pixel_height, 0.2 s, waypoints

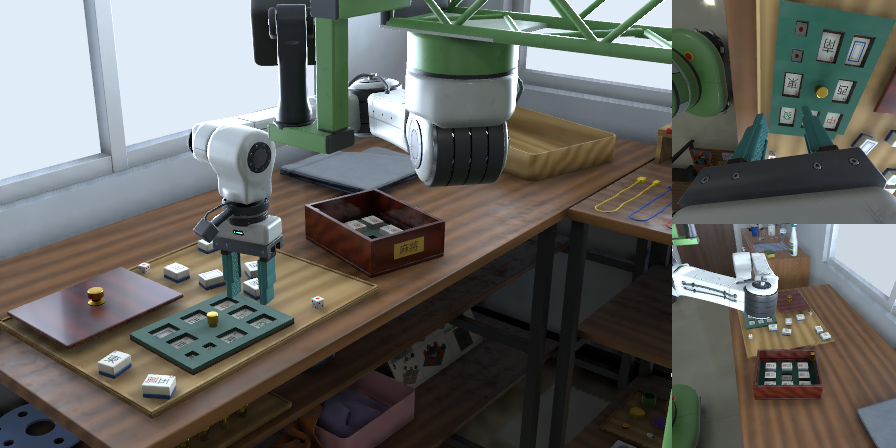R -137 588 1180, 0 100 0, -91 0 41, 48. Base. Camera 675, 0 38 93, 100 1 0

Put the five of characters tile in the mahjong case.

R220310081500488500500 B500500500
